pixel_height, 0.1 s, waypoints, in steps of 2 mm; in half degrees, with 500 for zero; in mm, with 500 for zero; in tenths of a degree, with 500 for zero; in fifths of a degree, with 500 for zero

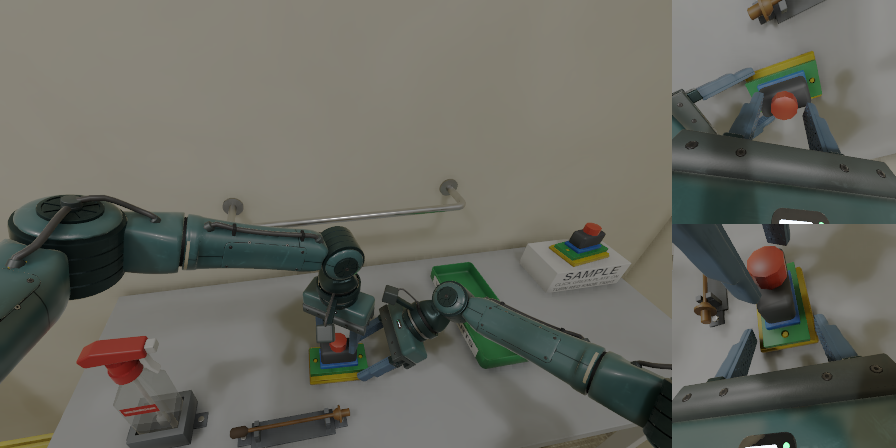R 50 578 348, -75 65 -8, -11 0 99, 71. L 4 517 342, 0 100 -1, -90 1 44, 50. Base. Head 0 37. Camera 1405, 0 60 80, 100 0 0

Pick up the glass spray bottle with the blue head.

R360354414500500500505 L337338444500500500499 B500500500 E505500
